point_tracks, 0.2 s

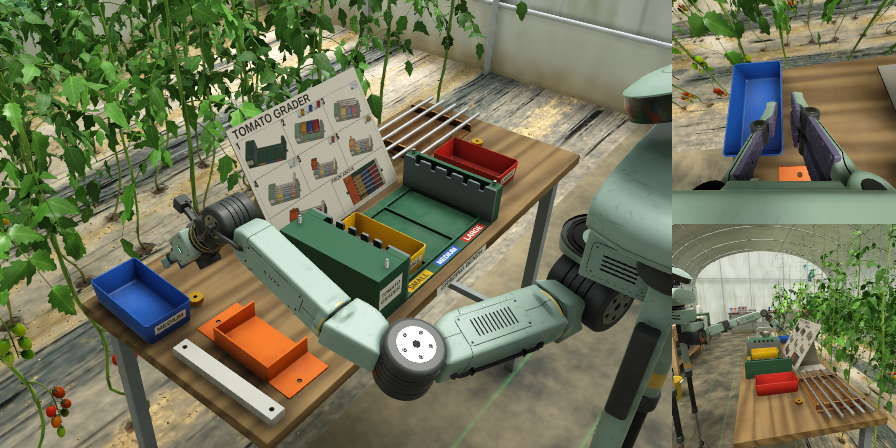R -304 65 1320, -54 30 78, 70 -35 62, 17. Base. Camera 957, 0 -81 -59
0: (198.7, 239.4, 1.226)
1: (165.5, 261.2, 1.309)
2: (182.0, 253.7, 1.332)
base: (0.000, 0.000, 0.000)

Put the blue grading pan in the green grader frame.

0: (194.2, 249.6, 1.242)
1: (160.6, 269.7, 1.323)
2: (176.7, 261.8, 1.347)
